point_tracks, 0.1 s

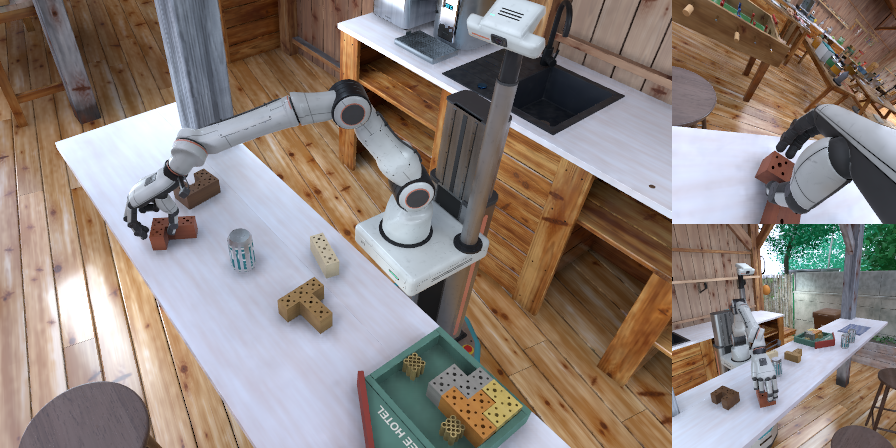R -499 16 1542, -1 73 68, -100 5 -8, 52, tips 22 31 177, 33 103 178, 9 103 178, -14 57 93, -30 55 84. Base. Camera 1133, 1 -73 -69
0: (147.0, 196.0, 1.460)
1: (169.4, 228.2, 1.545)
2: (143.3, 229.6, 1.539)
3: (0.022, 0.031, 0.177)
4: (0.033, 0.103, 0.178)
5: (0.009, 0.103, 0.178)
6: (-0.014, 0.057, 0.093)
7: (-0.030, 0.055, 0.084)
base: (0.000, 0.000, 0.000)

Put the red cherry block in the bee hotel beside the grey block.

0: (147.1, 196.0, 1.460)
1: (169.9, 228.1, 1.545)
2: (142.8, 229.5, 1.539)
3: (0.022, 0.030, 0.177)
4: (0.033, 0.104, 0.178)
6: (-0.014, 0.057, 0.094)
7: (-0.030, 0.055, 0.085)
